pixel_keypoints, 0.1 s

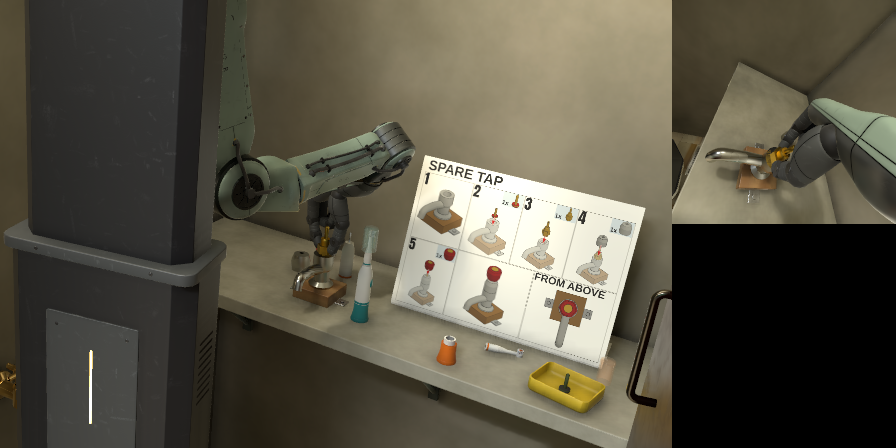R -21 36 1690, -11 93 35, -64 -34 69, 10, tips 19 34 148, 21 74 150, 8 53 87, -13 48 77. Camera 758, 11 -93 -36

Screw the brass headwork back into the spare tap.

R495440499490529501487523499t505534487i507466484m500500496r500500497
